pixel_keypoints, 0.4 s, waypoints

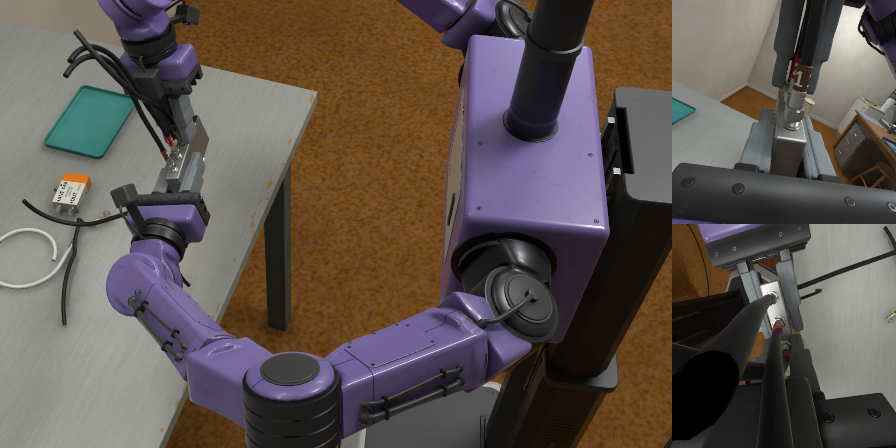R -215 -127 1241, 16 77 62, -95 -4 29, 16. L -210 -82 1263, 14 -77 62, 97 -3 -26, 24. Camera 2049, 4 -63 -78

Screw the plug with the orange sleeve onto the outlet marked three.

R308251502354355506331369496 L328509500358410503344411498
